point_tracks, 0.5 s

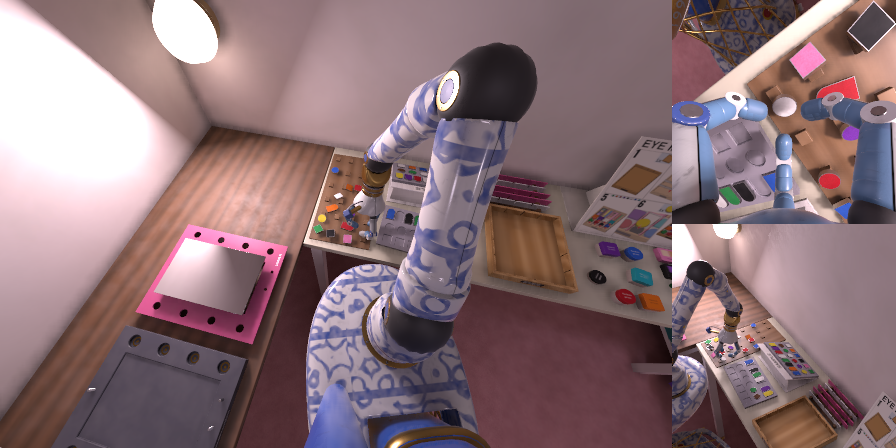R 88 17 774, -7 72 70, -23 -69 69, 37, tips 0 -26 132, 23 13 132, -23 13 133. Base. Camera 720, 0 -49 -87
0: (369.4, 198.5, 0.690)
1: (366.0, 234.9, 0.754)
2: (360.4, 222.2, 0.793)
3: (0.000, -0.026, 0.132)
4: (0.023, 0.013, 0.132)
5: (-0.023, 0.013, 0.133)
base: (0.000, 0.000, 0.000)

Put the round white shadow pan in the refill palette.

0: (368.9, 202.0, 0.697)
1: (366.1, 237.5, 0.762)
2: (359.6, 224.8, 0.800)
